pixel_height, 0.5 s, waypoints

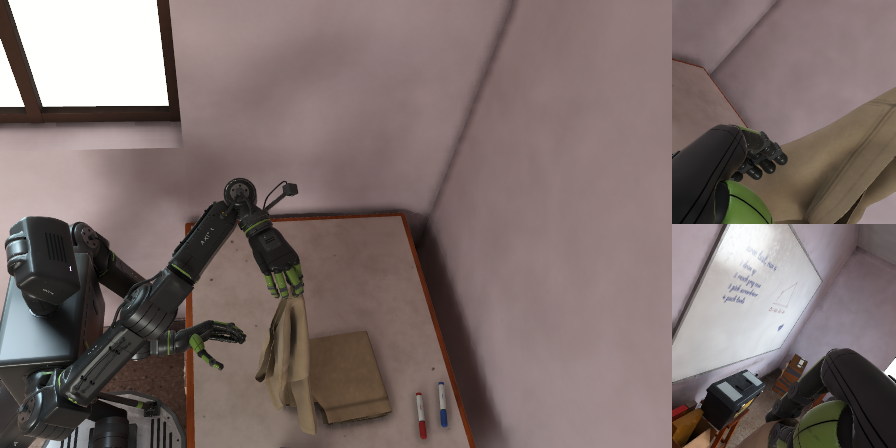R 49 1035 670, 37 86 -36, 42 -50 -76, 0, tips 15 39 125, 22 51 126, 9 52 127, -12 47 122, -28 49 110. L -91 1345 677, 87 9 -48, -48 -1 -88, 78, tips 15 0 124, 21 -93 125, 4 -93 125, -13 -94 122, -28 -95 107. Base. Camera 1673, 10 77 63, 99 -13 0

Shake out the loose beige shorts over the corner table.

R295288638500500500500t505540478i497477488m496485492r500500500l500500500 L238364312512481493475t500486500i500512500m500510500r500513500l500511502 B500500500
